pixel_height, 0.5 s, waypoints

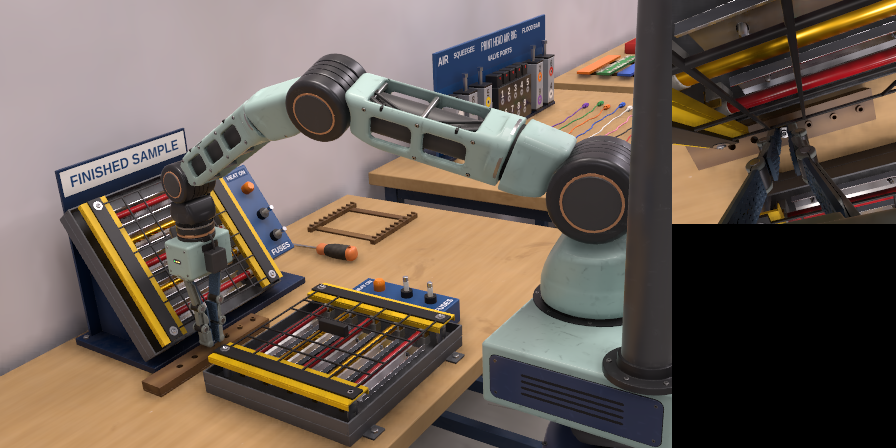R -275 670 1275, -1 100 -1, 63 1 77, 12. Base. Camera 714, -3 36 93, 100 8 0

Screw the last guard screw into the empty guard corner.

R210330046500500499494
